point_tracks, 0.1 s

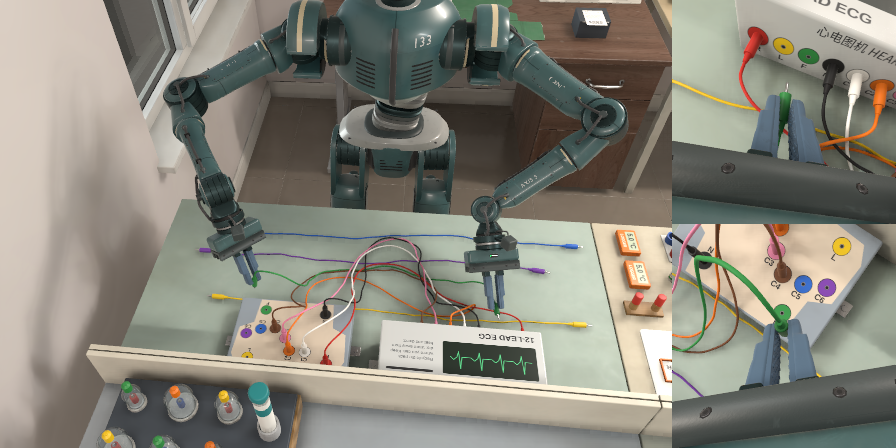R -183 116 1276, 30 89 34, -78 44 -44, 9. L 354 176 1295, 9 100 -4, -100 9 0, 10. Base. Camera 1145, -4 -67 -74
0: (231.2, 227.3, 1.235)
1: (256.8, 272.8, 1.283)
2: (245.5, 279.3, 1.270)
10: (489.4, 248.5, 1.300)
11: (487.9, 303.1, 1.295)
12: (501.5, 301.9, 1.295)
base: (0.000, 0.000, 0.000)

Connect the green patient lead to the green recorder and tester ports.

0: (235.8, 239.6, 1.259)
1: (262.3, 286.0, 1.290)
2: (254.4, 290.4, 1.283)
10: (493.5, 257.5, 1.292)
11: (488.1, 311.9, 1.288)
12: (497.4, 312.2, 1.286)
